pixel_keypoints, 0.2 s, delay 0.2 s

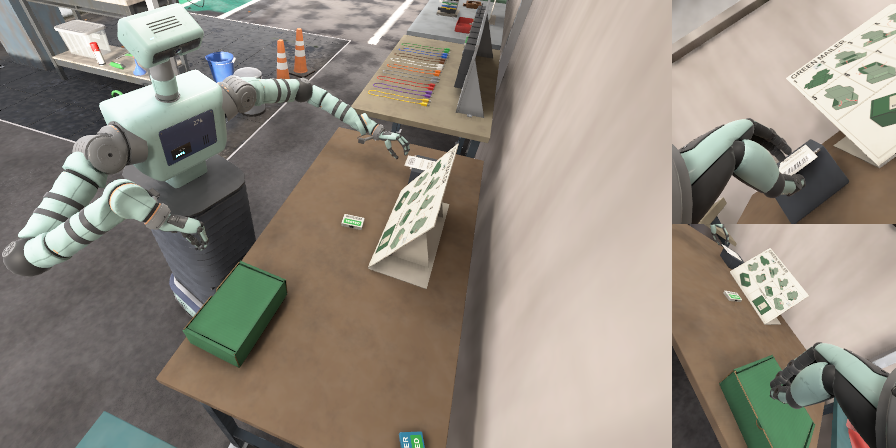R -351 53 892, 11 69 71, 99 -3 -12, 0, tips 12 34 104, 18 42 105, 4 41 105. L 262 -281 1390, 48 85 21, -72 25 65, 29, tips 13 -18 105, 17 -60 105, 4 -60 105. Base. Camera 1695, 4 -69 -72

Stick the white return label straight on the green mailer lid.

R345480500t500503499i499497499m500499500 L558362502567404499576400505t500500500i500500500m500501500 B500500500
